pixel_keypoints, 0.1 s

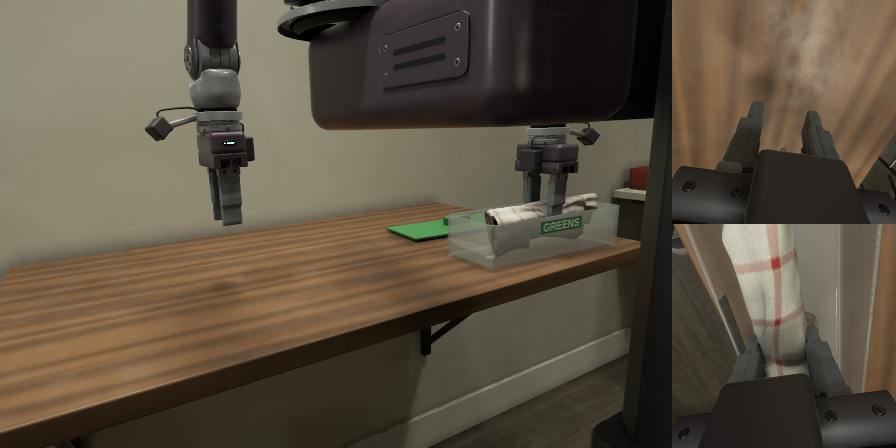R 378 -23 823, 4 97 23, -41 -19 89, 40. L -166 -15 685, 4 97 22, 48 17 -86, 40. Base. Camera 250, -4 -98 -22

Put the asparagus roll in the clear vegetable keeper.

R706399509715500512690492506 L384364500397489500386480500 B500500500
